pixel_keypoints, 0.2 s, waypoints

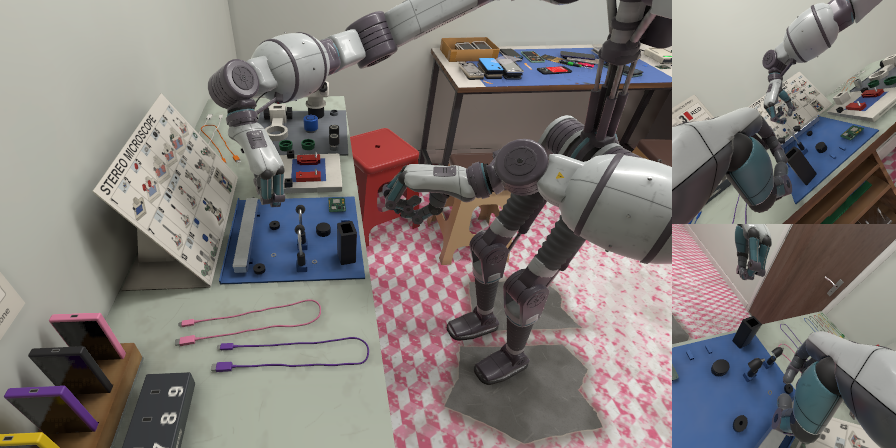R -152 -54 906, -6 78 62, 47 57 -67, 9, tips 24 36 133, 27 76 135, 9 54 92. L 129 -18 837, -41 64 65, 89 43 14, 0, tips 24 -48 133, 28 -65 135, 9 -55 85. Base. Camera 1478, -1 -76 -65

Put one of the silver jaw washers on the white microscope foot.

R424420489427485490429493494t500501500i500500499m500501501 L593424500565489500557482500t501498500i500501499m500500500 B500500500
